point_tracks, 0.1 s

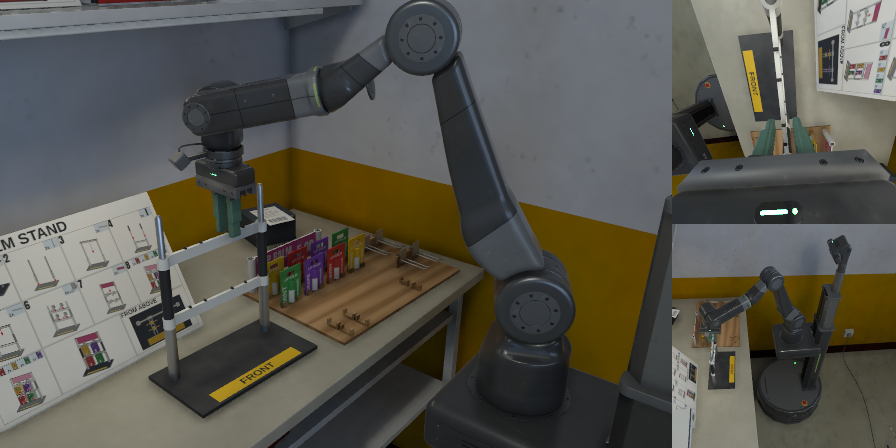R -195 7 1145, -1 92 38, -75 -26 61, 24. Base. Camera 708, 1 -92 -38
0: (223.2, 163.0, 1.100)
1: (235.3, 229.8, 1.132)
2: (219.5, 223.5, 1.159)
base: (0.000, 0.000, 0.000)

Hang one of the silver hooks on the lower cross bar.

0: (228.0, 143.3, 1.091)
1: (242.5, 212.3, 1.119)
2: (219.6, 204.2, 1.154)
